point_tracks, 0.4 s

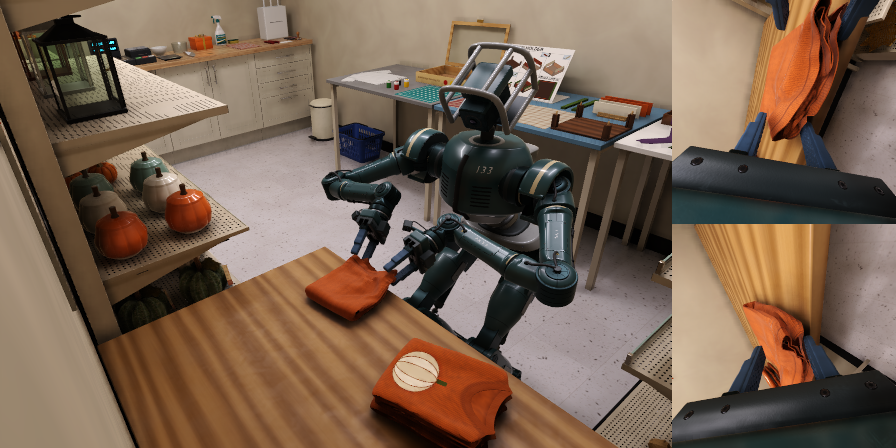R 66 88 1282, -41 83 -38, 42 54 73, 53. L 143 129 1201, -78 57 -25, 30 69 66, 47. Base. Camera 1551, -6 -87 -49
0: (375.4, 218.8, 1.327)
1: (353.9, 248.2, 1.255)
2: (364.1, 261.3, 1.308)
10: (424.7, 245.9, 1.231)
11: (393.3, 281.1, 1.223)
12: (387.6, 264.9, 1.179)
base: (0.000, 0.000, 0.000)

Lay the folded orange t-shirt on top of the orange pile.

0: (374.7, 221.7, 1.328)
1: (353.9, 252.1, 1.260)
2: (361.8, 262.7, 1.302)
10: (424.0, 248.6, 1.234)
11: (392.1, 282.1, 1.222)
12: (387.5, 269.0, 1.186)
